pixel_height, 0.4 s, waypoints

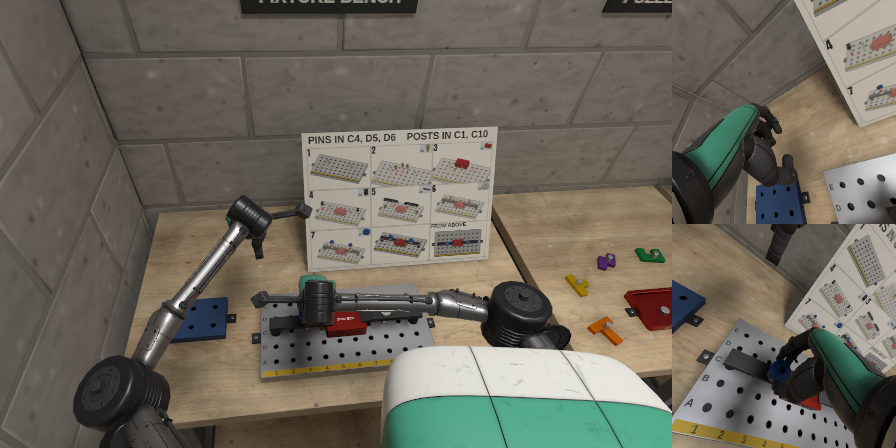R -33 791 508, -5 100 1, -3 -1 100, 28, tips 13 22 124, 23 65 125, 6 66 125, -10 43 56, -22 42 51. L -151 711 630, -3 100 2, 29 2 -96, 22, tips 16 -21 107, 17 -73 108, 7 -44 74, -10 -40 66, -22 -39 60. Base. Camera 888, 3 71 70, 100 -4 0

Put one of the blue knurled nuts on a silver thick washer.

R304312092497500501485t502505499i500496499m500498499r500500500l500500500 L256243177500500500499t500500500i500500500m500500499r500500500l500500500 B500500500
